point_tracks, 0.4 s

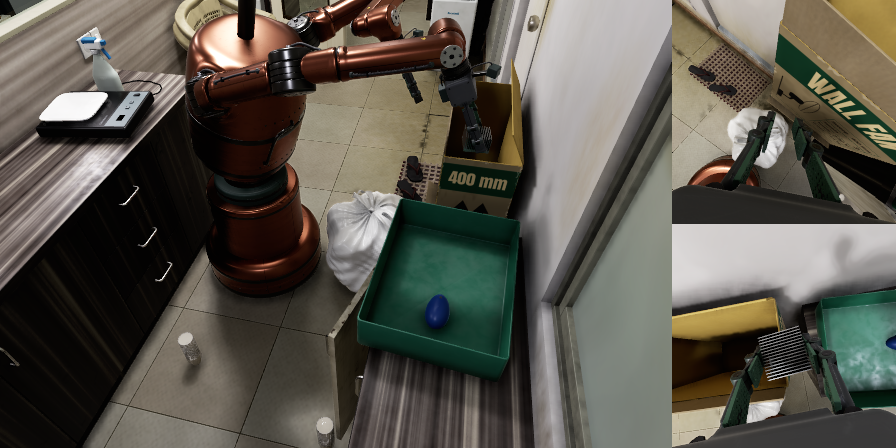R 360 -220 1158, 44 70 56, -17 68 -72, 62. L 259 -426 1498, 45 61 66, 17 66 -73, 32. Camera 1655, -3 -71 -70
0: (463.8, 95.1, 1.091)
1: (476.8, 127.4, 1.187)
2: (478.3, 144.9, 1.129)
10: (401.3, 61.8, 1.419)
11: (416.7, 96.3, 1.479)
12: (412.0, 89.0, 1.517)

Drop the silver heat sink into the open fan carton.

0: (470.4, 92.0, 1.174)
1: (473.4, 124.0, 1.276)
2: (476.5, 138.3, 1.227)
